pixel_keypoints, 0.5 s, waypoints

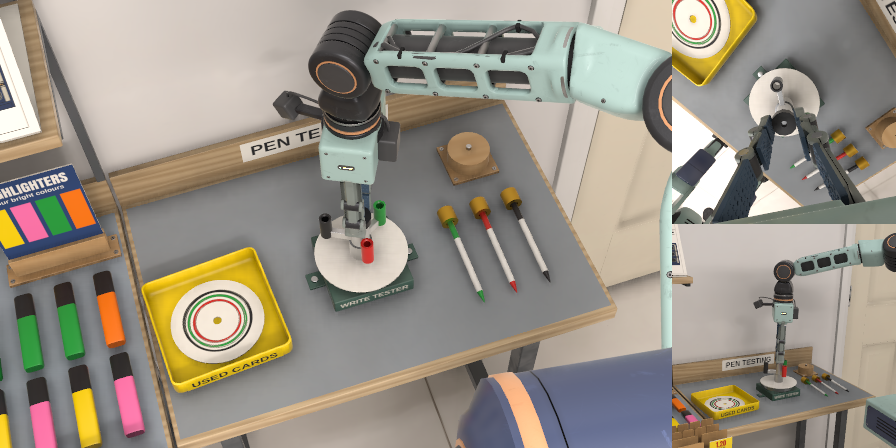R 27 -16 1243, 5 56 83, 18 -82 54, 29. Base. Camera 1159, -6 -56 -83

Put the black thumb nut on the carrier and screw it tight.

R518392500507485509536474491 B500500500
